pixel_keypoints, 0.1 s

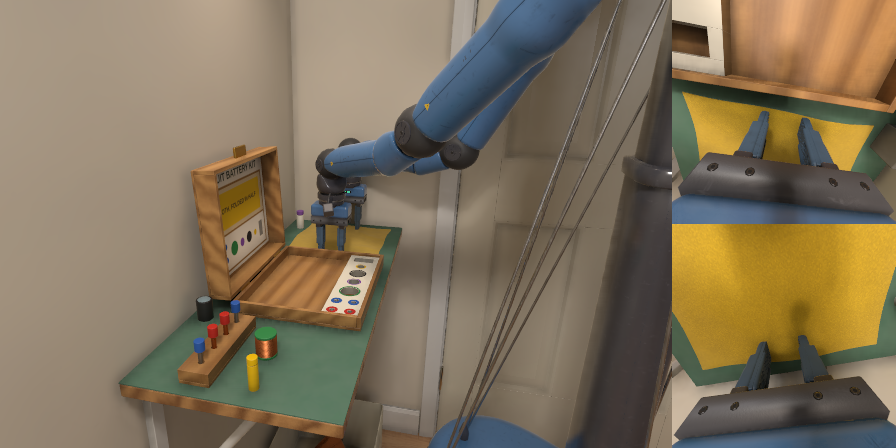R 41 0 1324, 0 95 32, -97 -8 24, 40. L -13 65 1129, -1 95 32, -97 -9 24, 42. Base. Camera 430, 1 -95 -31

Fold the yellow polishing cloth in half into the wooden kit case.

R513444502521502502505499501 L494471501485537500504539502 B500500500
